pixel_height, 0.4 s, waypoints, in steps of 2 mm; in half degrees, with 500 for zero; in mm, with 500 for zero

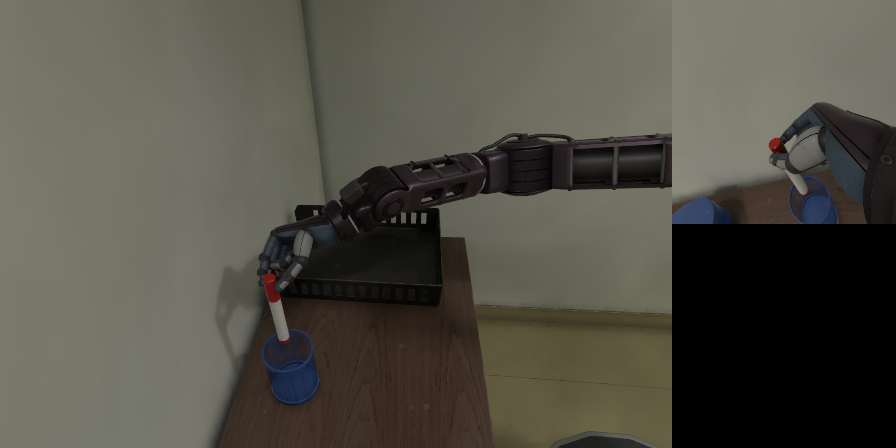R -125 418 430, -42 45 -79, -88 0 47, 6, tips 12 26 105, 13 52 106, 5 37 55, -8 35 50, -18 34 45. Camera 1464, -5 60 80, 100 8 0

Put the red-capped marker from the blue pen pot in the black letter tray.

R316236509540513469494t500509498i501492498m500500500r500500501l500500500
